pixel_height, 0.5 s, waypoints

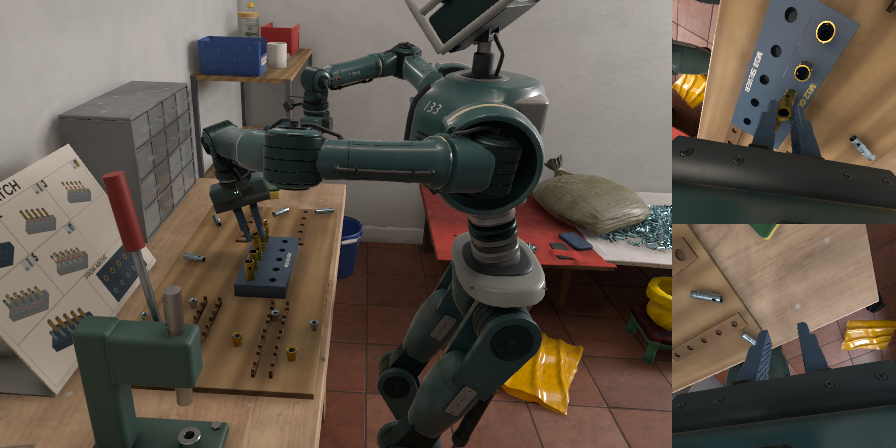R -46 465 1410, 0 100 0, 31 0 95, 32. L -156 500 1012, 26 97 4, -95 26 -16, 17. Base. Camera 598, 1 42 91, 100 -3 0

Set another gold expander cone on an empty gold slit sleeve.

R314157133500500500500 L256234094495500527483
